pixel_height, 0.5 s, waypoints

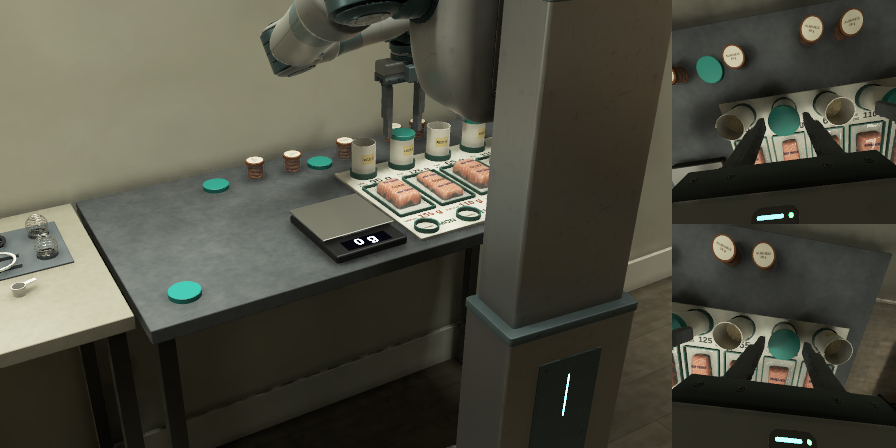R 331 656 1816, 0 100 0, 88 0 48, 69. L 147 656 1713, 0 100 1, 88 0 48, 69. Base. Camera 761, -1 47 88, 100 1 0

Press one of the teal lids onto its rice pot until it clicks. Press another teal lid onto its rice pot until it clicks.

R474109110500500500500 L402125110 B500501500
